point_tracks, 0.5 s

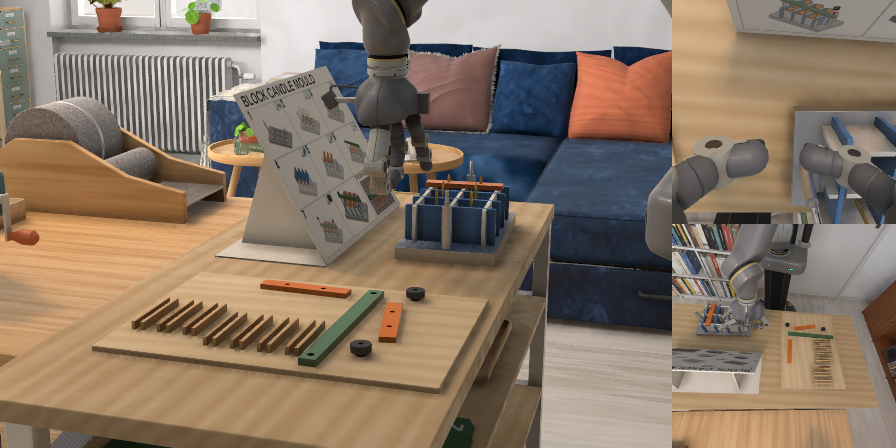R 81 -55 1628, 2 96 29, 32 -28 91, 22, tips 0 -23 158, 30 125 157, 0 22 160, -30 124 157. Camera 1264, -1 -97 -26
0: (386.6, 111.1, 1.593)
1: (383.6, 190.9, 1.609)
2: (390.9, 184.2, 1.646)
3: (0.000, -0.023, 0.158)
4: (0.030, 0.125, 0.157)
5: (0.000, 0.022, 0.160)
6: (-0.030, 0.124, 0.157)

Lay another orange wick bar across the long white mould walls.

0: (340.3, 136.6, 1.504)
1: (337.7, 220.7, 1.520)
2: (347.1, 212.8, 1.557)
5: (0.000, 0.021, 0.160)
